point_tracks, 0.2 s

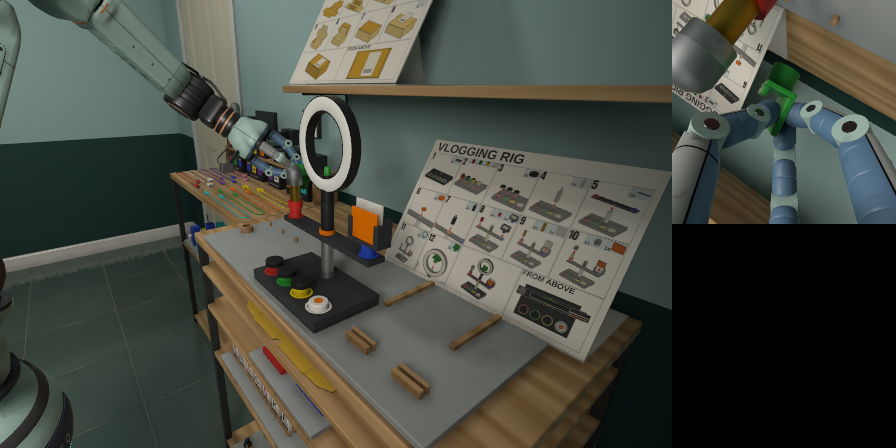R -92 -121 787, 80 53 28, -21 -18 96, 1, tips 0 -11 147, 6 4 146, -6 4 146. Base. Camera 1195, 1 -94 -35
0: (245.4, 134.5, 0.754)
1: (293.5, 167.7, 0.777)
2: (292.5, 167.4, 0.797)
3: (0.000, -0.011, 0.147)
4: (0.006, 0.004, 0.146)
5: (-0.006, 0.004, 0.146)
base: (0.000, 0.000, 0.000)

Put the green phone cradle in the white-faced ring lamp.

0: (219.8, 132.8, 0.694)
1: (271.6, 167.8, 0.746)
2: (268.6, 167.1, 0.763)
3: (0.000, 0.004, 0.139)
4: (-0.003, -0.008, 0.139)
5: (0.004, -0.010, 0.137)
